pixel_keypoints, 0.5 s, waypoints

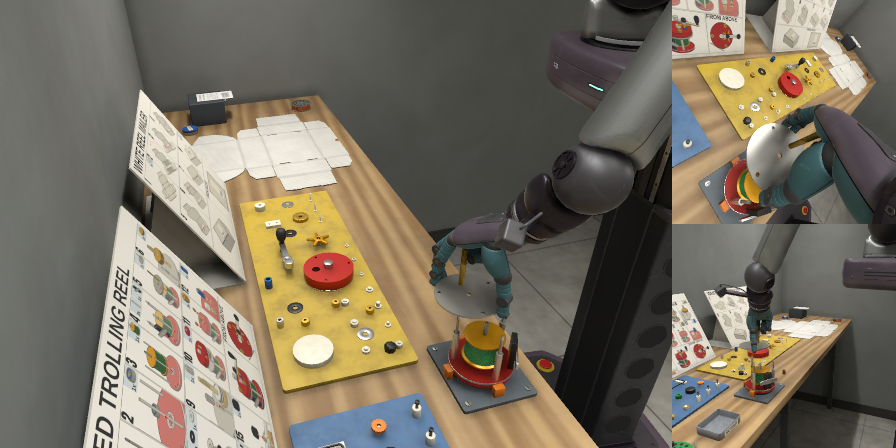R 183 92 720, 3 85 52, -68 -37 63, 89, tips 15 -4 124, 24 100 125, 6 100 125, -10 43 56, -22 42 51. Base. Camera 614, -3 -85 -53

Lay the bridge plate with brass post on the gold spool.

R662513515682646521623598508t500514502i500493501m500493501r500499500l501499501 B500500500
